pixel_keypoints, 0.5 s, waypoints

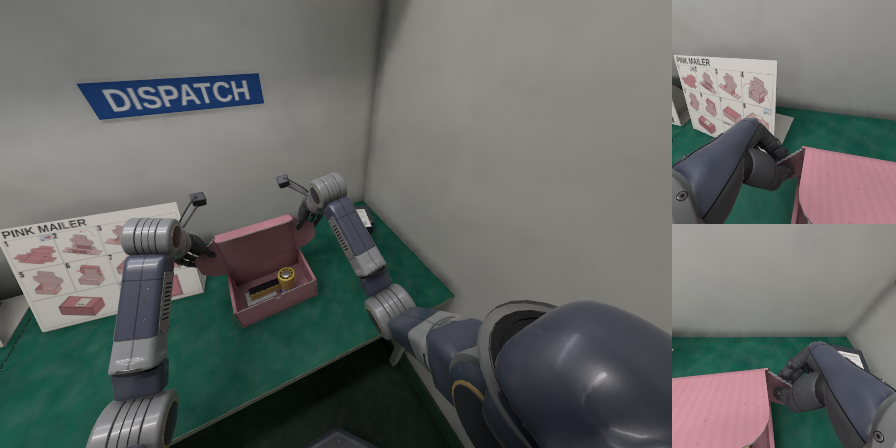R -115 0 708, -42 72 55, 3 -60 80, 0, tips 15 38 124, 21 51 125, 4 52 125, -13 51 122, -28 50 109. L -349 79 616, 28 48 83, 86 25 -44, 0, tips 15 -36 124, 20 -49 125, 4 -50 124, -14 -50 122, -28 -49 109. Base. Camera 1455, 0 -76 -65

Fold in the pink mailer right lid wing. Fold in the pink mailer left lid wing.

R478459488459504487462501488t502517494i499492497m501496498r500497499l500501500 L336520490380543497374544494t503481493i500507497m500502499r501503499l501501500 B500500500
